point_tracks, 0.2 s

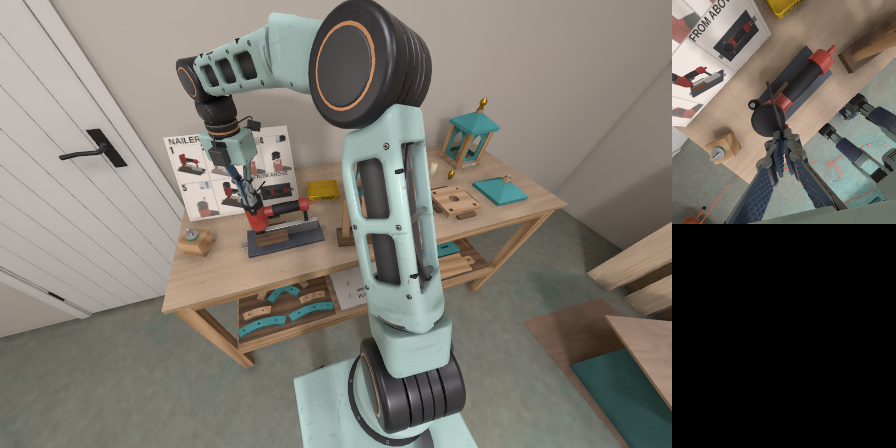R -236 -70 608, 0 69 72, 97 18 -17, 3. Base. Camera 616, 0 -69 -72
0: (233.5, 157.1, 0.521)
1: (244.3, 196.4, 0.610)
2: (251.9, 197.7, 0.606)
base: (0.000, 0.000, 0.000)

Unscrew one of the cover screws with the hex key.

0: (233.1, 156.0, 0.519)
1: (244.3, 195.8, 0.607)
2: (251.3, 196.6, 0.605)
